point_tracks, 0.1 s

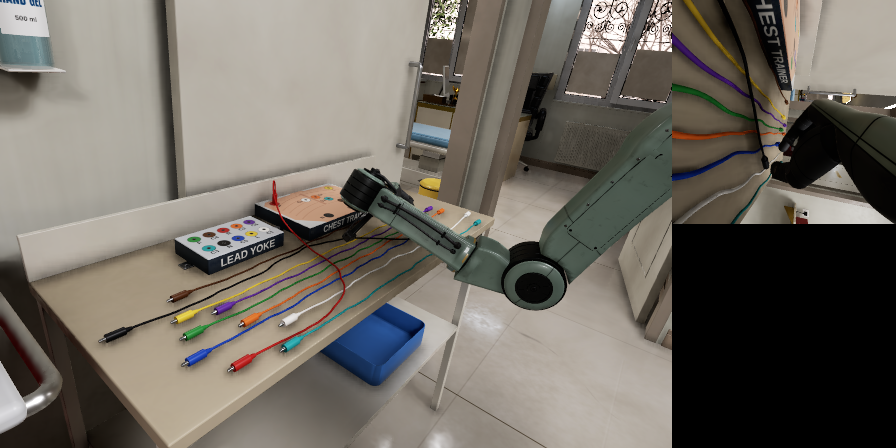R 186 4 994, 73 51 45, -17 -50 85, 10, tips 20 33 148, 21 73 149, 8 52 89, -14 48 79. Base. Camera 424, 9 -91 -40
0: (376.8, 198.3, 0.940)
1: (412.2, 227.6, 0.981)
2: (408.1, 221.4, 1.007)
3: (0.020, 0.033, 0.148)
4: (0.021, 0.073, 0.149)
5: (0.008, 0.052, 0.089)
6: (-0.014, 0.048, 0.079)
base: (0.000, 0.000, 0.000)

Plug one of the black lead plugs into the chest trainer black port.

0: (376.9, 200.7, 0.943)
1: (412.3, 229.6, 0.984)
2: (408.4, 223.4, 1.009)
3: (0.020, 0.036, 0.149)
4: (0.021, 0.075, 0.150)
5: (0.008, 0.053, 0.090)
6: (-0.013, 0.048, 0.080)
